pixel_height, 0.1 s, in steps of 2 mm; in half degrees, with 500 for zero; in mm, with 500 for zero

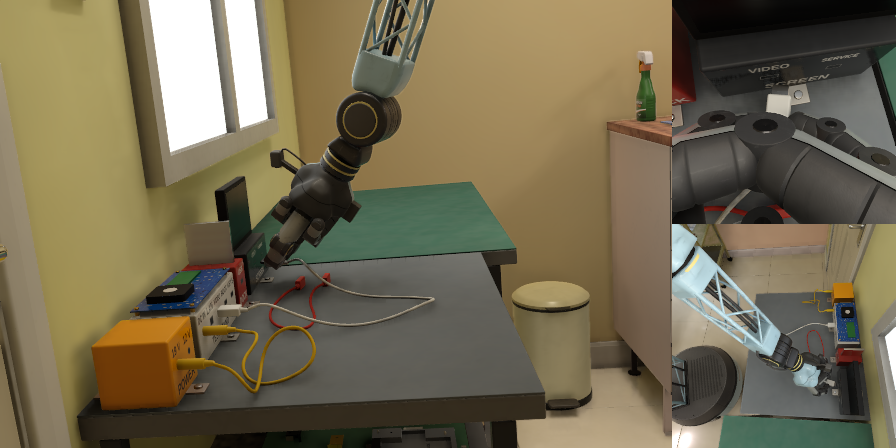R -116 275 1156, -58 78 25, 32 -6 94, 12, tips 0 -24 164, 30 -54 60, 0 11 173, -30 -55 59. Camera 1126, -2 20 98, 100 10 0

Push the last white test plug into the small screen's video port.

R282254425499497500488t500511495i500501500m500485493r500500499
